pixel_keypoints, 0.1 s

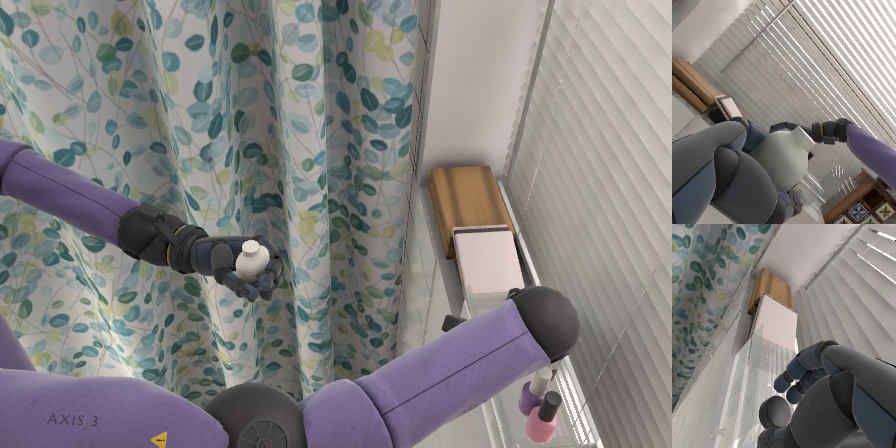R 215 150 799, 1 71 70, 39 -65 65, 37, tips 16 14 105, 26 66 106, 7 66 106. L -91 78 785, 46 63 -63, -89 33 -31, 2, tips 17 -28 103, 26 -45 104, 7 -45 104. Camera 752, 0 -71 -71

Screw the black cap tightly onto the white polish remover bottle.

R690589504666706505675658501t500500500i500500500m500500500 L390502500418599501431591499t503471487i500514493m500505499
